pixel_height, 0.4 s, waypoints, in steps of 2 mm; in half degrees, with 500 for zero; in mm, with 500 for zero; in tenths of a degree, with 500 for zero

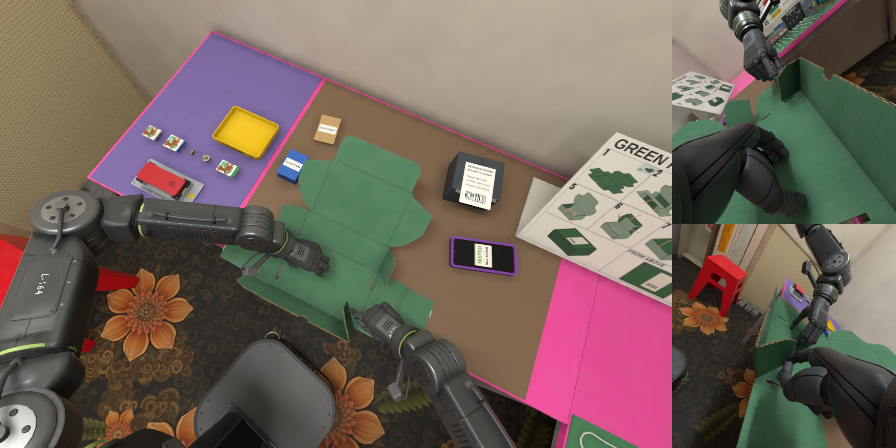R 96 714 2, -3 100 3, -70 -4 71, 0, tips 28 65 79, 24 91 103, 4 34 53, -8 31 49, -18 31 46. L -54 739 132, 0 100 -4, -96 1 28, 48, tips 12 -9 105, 18 -70 105, 3 -70 105, -11 -71 102, -23 -69 93. Base. Camera 1556, 2 95 32, 100 -2 0

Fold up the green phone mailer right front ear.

R363322420497489496500t500500500i501503498m500499501r500500501l500500501 L305268405499500502504t500500501i500500500m500493502r500500500l499497499 B500500500
